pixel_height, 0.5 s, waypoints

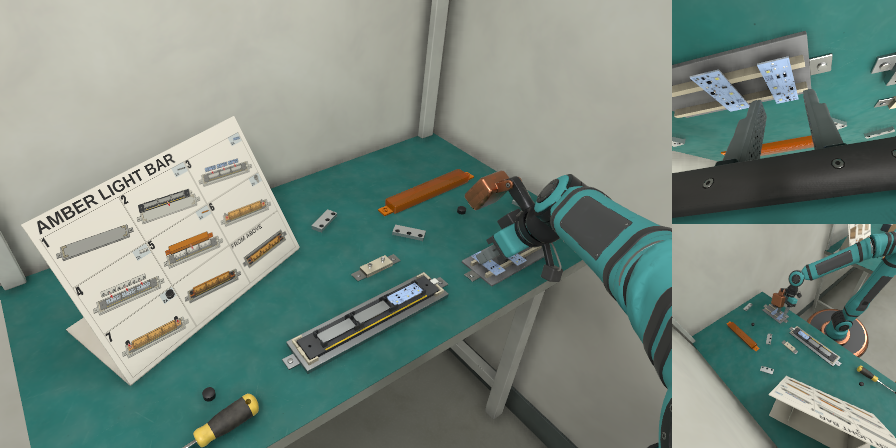R 301 687 761, -29 84 46, -84 0 -54, 38. Camera 732, 0 63 78, 100 1 0

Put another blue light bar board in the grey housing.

R488258025500500500500
